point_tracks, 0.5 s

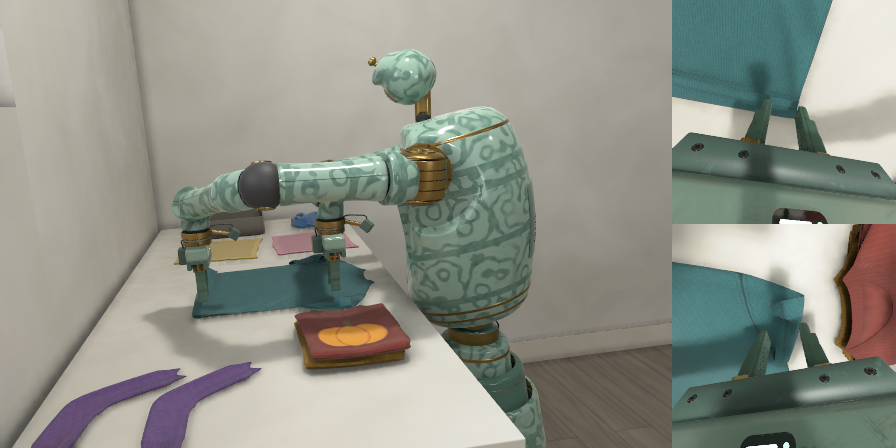R -4 136 1341, 6 97 22, 15 21 -97, 39. L -309 163 1341, 6 98 21, 15 20 -97, 32. Base. Camera 1282, -6 -97 -22
0: (330.1, 231.2, 1.314)
1: (331.3, 277.3, 1.369)
2: (335.1, 285.1, 1.312)
10: (196.8, 242.9, 1.316)
11: (201.8, 296.3, 1.316)
12: (203.5, 289.2, 1.366)
base: (0.000, 0.000, 0.000)

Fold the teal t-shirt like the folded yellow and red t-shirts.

0: (335.7, 242.9, 1.323)
1: (336.7, 288.3, 1.378)
2: (340.7, 296.5, 1.321)
10: (195.8, 252.5, 1.320)
11: (200.3, 305.8, 1.321)
12: (202.3, 298.3, 1.371)
